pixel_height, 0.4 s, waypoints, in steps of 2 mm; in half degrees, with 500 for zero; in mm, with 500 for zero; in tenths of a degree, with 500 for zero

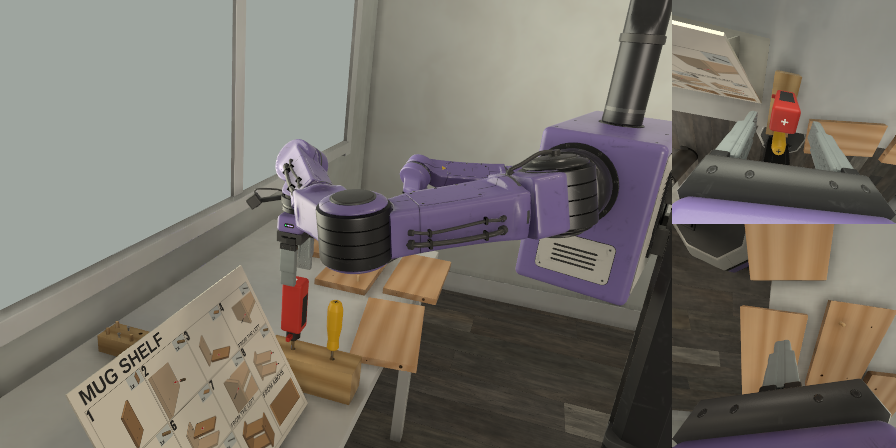R 239 555 1397, 0 100 0, -100 0 2, 0. L -42 451 971, 1 100 0, 32 0 95, 72. Base. Camera 1458, 3 34 94, 100 -7 0

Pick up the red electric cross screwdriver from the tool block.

R407246451500500500501 L293308461500502500500
